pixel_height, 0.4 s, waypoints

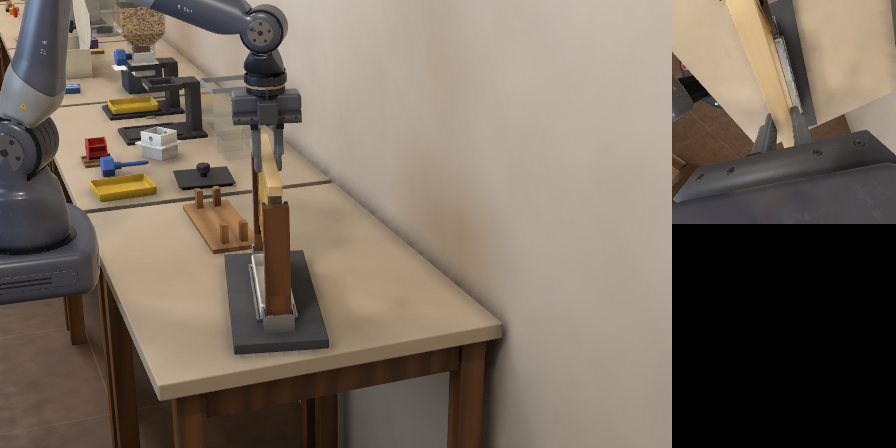R -116 525 1688, 0 100 0, 99 0 13, 22. Base. Camera 777, 0 35 94, 100 1 0

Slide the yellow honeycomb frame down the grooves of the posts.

R267172236500500500478 B500500500
